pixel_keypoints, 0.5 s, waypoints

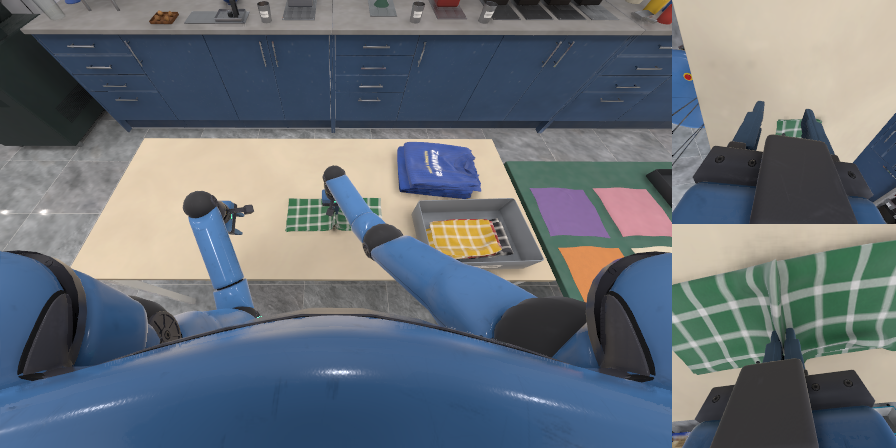R -6 -57 957, 0 46 89, 100 -1 1, 8. L -345 -1 793, 0 21 98, 1 -98 21, 55. Base. Head 0 62. Camera 863, 0 -47 -88

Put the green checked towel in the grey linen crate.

R508435243494461275499462280 L385486499403483499401514499 B500500500
